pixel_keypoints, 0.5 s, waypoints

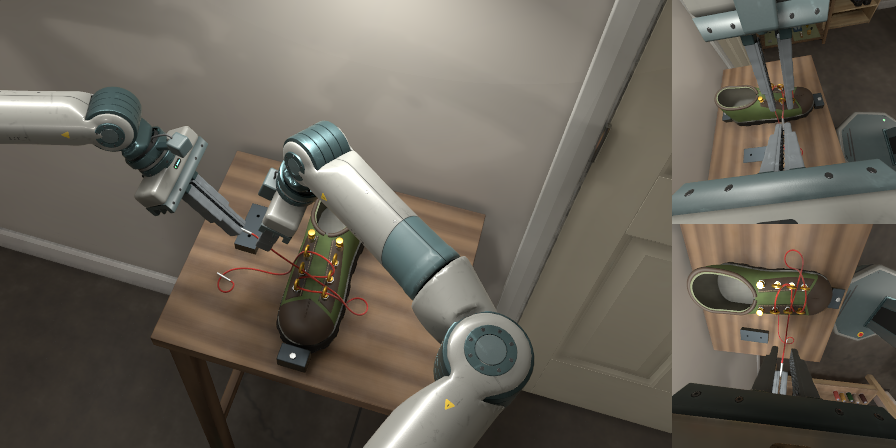R -105 17 1284, -31 41 86, -32 80 -50, 22. L -161 2 1294, 57 57 59, -30 81 -50, 3. Base. Camera 1279, 1 -53 -85

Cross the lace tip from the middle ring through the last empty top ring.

R441462507420491505410524505 L342425493390502497394487495 B500500500
